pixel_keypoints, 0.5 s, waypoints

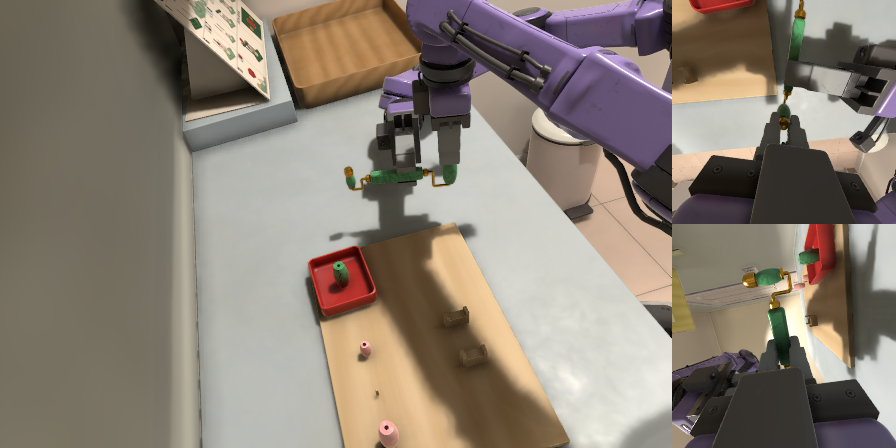R 109 -79 747, -6 74 -67, 18 67 72, 19. L 165 -107 707, 18 67 72, 8 -74 67, 15. Base. Camera 604, -18 -68 -71

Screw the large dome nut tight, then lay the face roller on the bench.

R567352499568415509570429490 L611280499599382501625397497 B500500500
